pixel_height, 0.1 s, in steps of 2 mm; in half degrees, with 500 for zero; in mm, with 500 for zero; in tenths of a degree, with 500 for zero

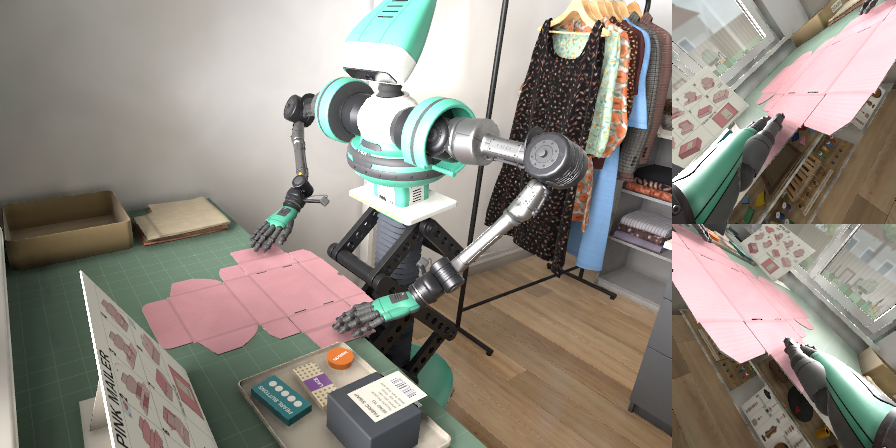R -154 699 1426, -11 98 -18, -52 -21 -83, 28, tips 55 104 74, 27 141 101, 5 153 102, -18 145 97, -40 123 85. L 117 704 992, -23 97 -4, 97 23 12, 29, tips 55 -104 74, 27 -143 97, 4 -153 102, -18 -145 98, -40 -121 88. Base. Camera 1440, 1 39 92, 100 -3 0

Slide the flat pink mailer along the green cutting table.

R279255359500500500499t500500500i500501498m500500500r500500500l500500500 L376343356500500500501t500500500i500500500m500500500r500500500l499499498 B500500500
